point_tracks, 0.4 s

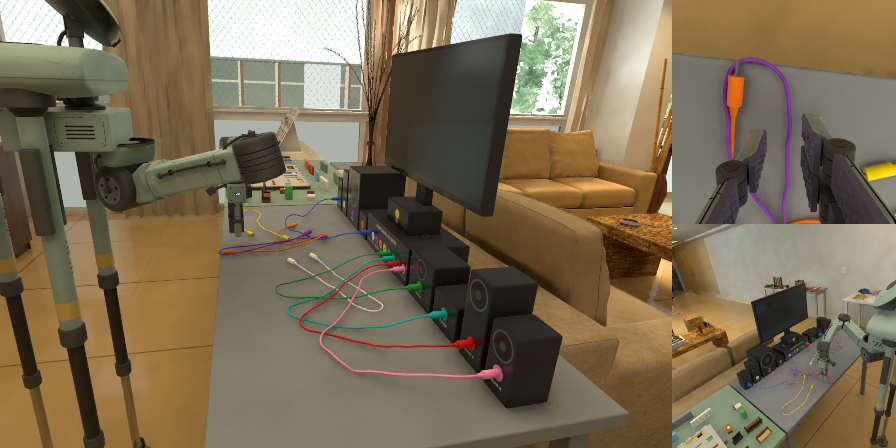R -303 15 1264, -3 95 31, -33 -30 89, 26. Base. Camera 487, 4 -95 -32
0: (234.5, 189.9, 1.227)
1: (237.2, 230.3, 1.243)
2: (235.5, 225.6, 1.285)
base: (0.000, 0.000, 0.000)

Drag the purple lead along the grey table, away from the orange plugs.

0: (233.3, 190.6, 1.229)
1: (235.9, 231.0, 1.246)
2: (234.2, 226.1, 1.288)
